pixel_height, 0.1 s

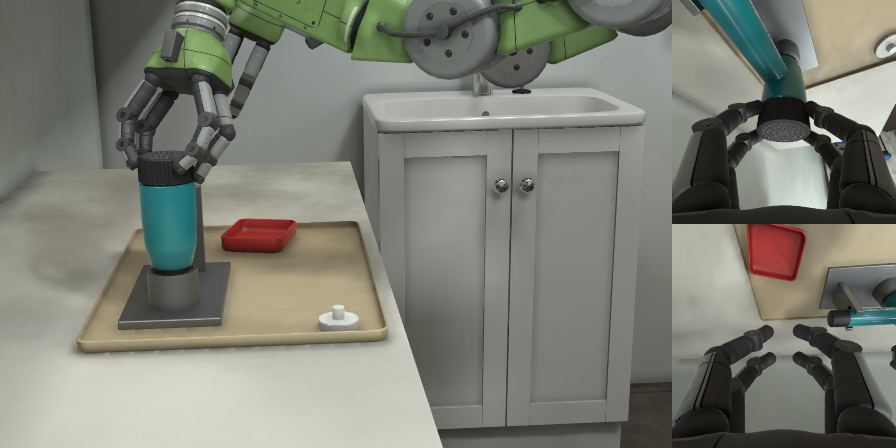R -151 179 1308, -44 90 -1, 2 0 -100, 21, tips 18 -19 146, 18 18 147, -18 18 147, -18 -18 147. L -187 214 1061, -21 87 -45, 91 0 -41, 43, tips 19 29 146, 18 -30 146, -18 -30 146, -18 29 146. Base. Camera 384, -1 26 97, 100 2 0

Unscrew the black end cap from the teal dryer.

R223098205500500500501t500500501i500500500m500500500r500500500 L166162171500491500487t499497500i500504499m500504499r500495500 B500500500
